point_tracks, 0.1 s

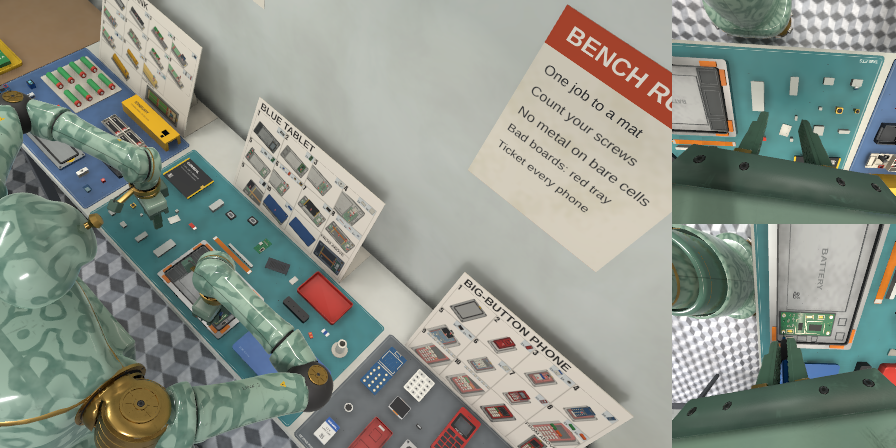R -276 209 1267, -16 53 84, 47 -71 53, 11. L -456 -19 1360, -15 53 84, -59 -73 35, 43. Base. Camera 1282, 15 -53 -84
0: (214.7, 291.4, 1.166)
1: (212.3, 318.4, 1.258)
2: (220.1, 307.9, 1.275)
10: (145.4, 187.5, 1.259)
11: (146.1, 206.5, 1.371)
12: (158.0, 224.8, 1.348)
base: (0.000, 0.000, 0.000)

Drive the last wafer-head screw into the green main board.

0: (214.4, 292.3, 1.168)
1: (212.0, 315.9, 1.264)
2: (219.9, 312.0, 1.272)
10: (145.6, 187.5, 1.260)
11: (146.3, 206.5, 1.371)
12: (158.1, 224.8, 1.349)
